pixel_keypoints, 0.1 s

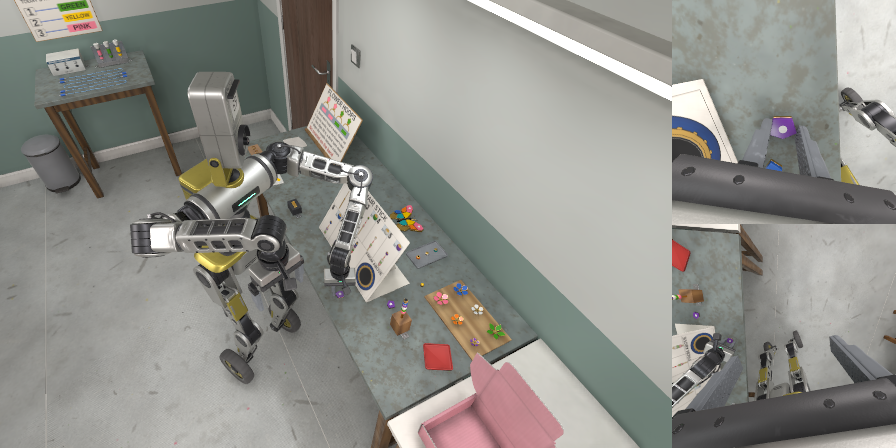R -136 162 985, 0 68 73, -73 50 -46, 110. L 13 255 1514, 0 68 73, -100 3 -3, 31. Base. Camera 1296, 0 -68 -73

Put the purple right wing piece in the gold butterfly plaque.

R438552500 L503569493497597494508597494 B500500500
